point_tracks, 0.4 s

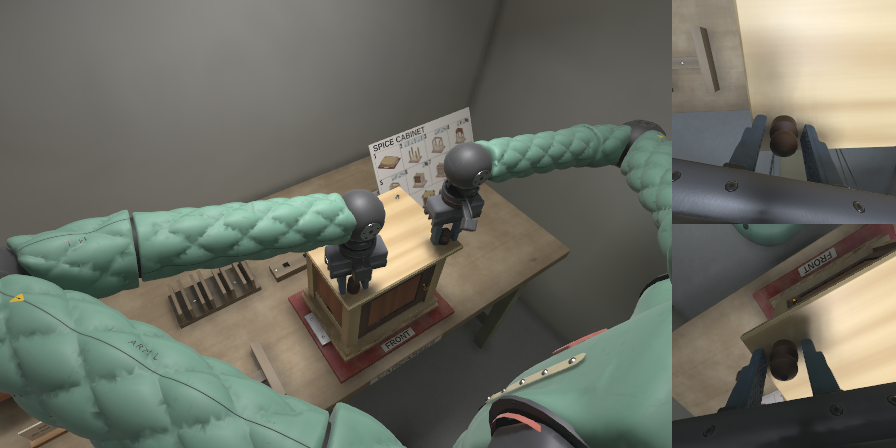R 248 30 912, -1 68 74, -96 19 -19, 38. L 36 126 821, -1 68 74, 96 -20 20, 38. Base. Camera 998, 1 -67 -74
0: (455.6, 198.0, 0.824)
1: (454.7, 233.4, 0.918)
2: (431.8, 238.4, 0.906)
10: (355.4, 247.4, 0.733)
11: (365.8, 280.8, 0.827)
12: (339.1, 287.3, 0.816)
base: (0.000, 0.000, 0.000)

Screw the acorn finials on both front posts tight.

0: (455.4, 197.9, 0.823)
1: (446.1, 227.2, 0.930)
2: (440.1, 244.6, 0.894)
10: (355.5, 247.3, 0.733)
11: (357.8, 273.4, 0.839)
12: (347.5, 295.1, 0.803)
